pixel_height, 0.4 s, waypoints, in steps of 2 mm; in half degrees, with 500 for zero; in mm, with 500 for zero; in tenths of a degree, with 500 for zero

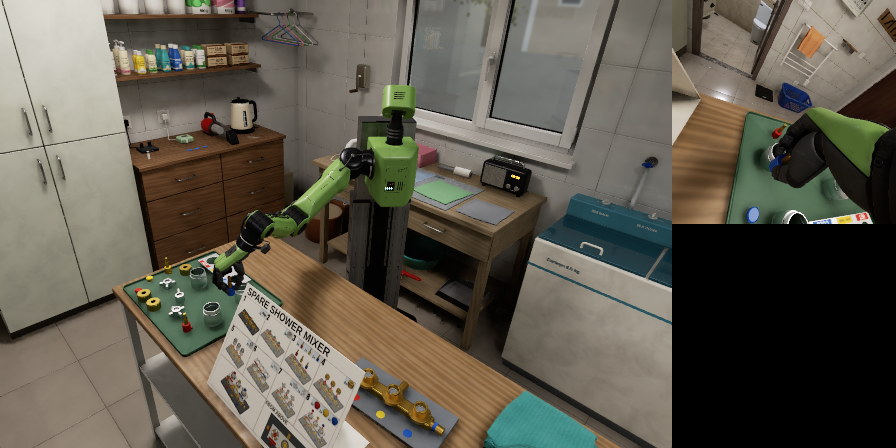R -297 814 1094, 0 100 0, -94 0 -35, 15, tips 16 30 124, 23 58 125, 6 62 125, -10 44 56. Base. Camera 1775, 2 47 88, 100 -3 0

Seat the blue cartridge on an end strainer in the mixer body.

R231287480500497500485t501517494i498492497m500491497r500500500 B500500500
